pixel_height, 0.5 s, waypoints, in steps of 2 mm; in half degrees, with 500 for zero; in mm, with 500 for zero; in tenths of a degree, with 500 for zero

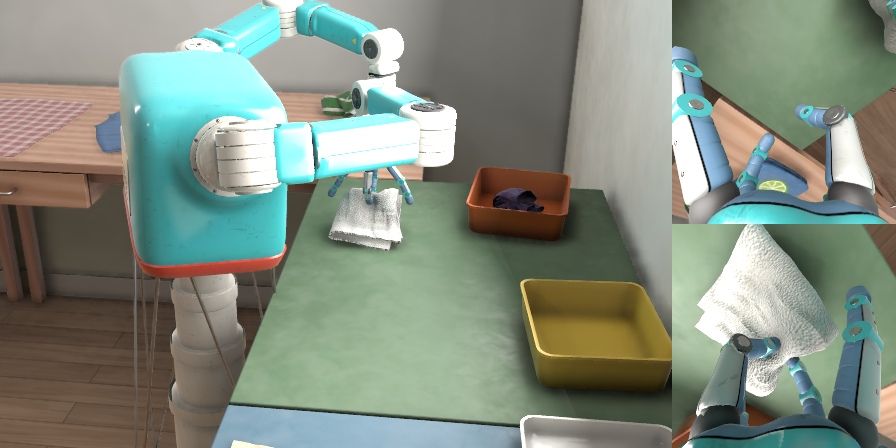R 70 679 1621, -1 100 1, 22 -1 98, 7, tips 0 -14 120, 82 0 119, 0 6 123, -80 0 119. L 99 621 1795, 1 100 0, -16 0 -99, 37, tips 0 25 123, 96 0 109, 0 -25 123, -96 0 108. Base. Camera 1545, 0 42 91, 100 0 0

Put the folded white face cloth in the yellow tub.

R380164474499522500493t500525482i494500503m500462459r505500502 L380142462500500500499t500501500i500500500m500499500r500500500 B500500500
